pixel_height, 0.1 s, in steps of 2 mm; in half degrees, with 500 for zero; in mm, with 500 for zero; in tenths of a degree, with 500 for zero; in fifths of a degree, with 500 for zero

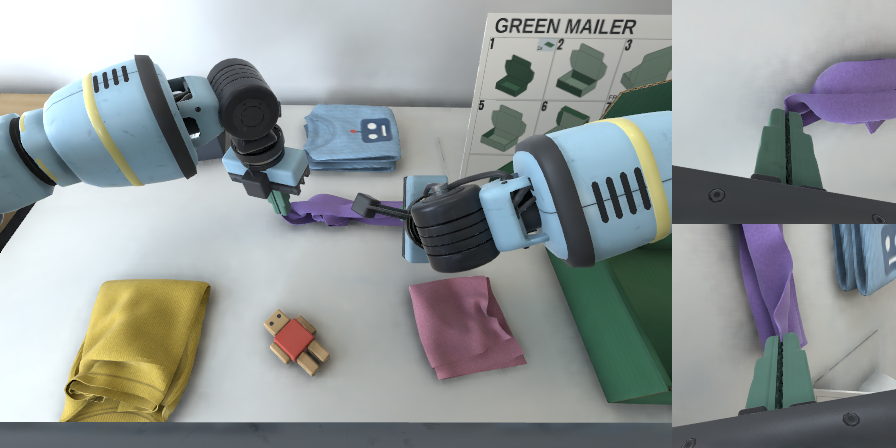R 115 424 325, -1 75 66, 0 -66 75, 2. L -91 437 349, 9 100 3, 94 -7 -33, 1. Base. Head 0 54. Camera 1257, 0 81 58, 100 0 0

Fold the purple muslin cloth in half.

R407206424496500500503 L277199420503513503499 B500500500
